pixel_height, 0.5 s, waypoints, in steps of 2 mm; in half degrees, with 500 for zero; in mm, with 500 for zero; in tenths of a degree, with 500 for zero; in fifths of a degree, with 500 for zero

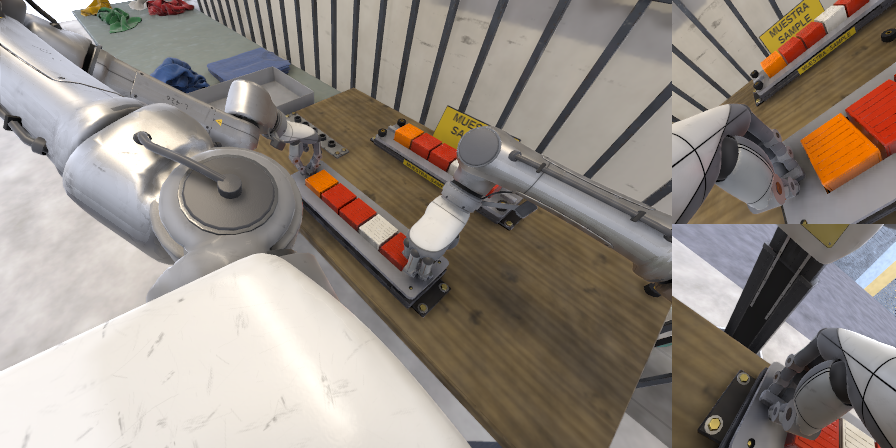R 171 477 265, 1 100 1, -76 1 -65, 7, tips 16 36 134, 27 59 136, 7 59 135, -11 47 60. L -76 479 568, 1 100 0, -77 1 -64, 7, tips 16 -38 134, 26 -60 135, 9 -60 135, -11 -47 60. Base. Head 58 52. Camera 1402, 0 79 62, 100 0 0

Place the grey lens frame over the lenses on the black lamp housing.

R420271454500500500493t499534485i495483493m498487493r500499500 L307172453500500500493t505467485i496517492m496514493r500501500 B500500500
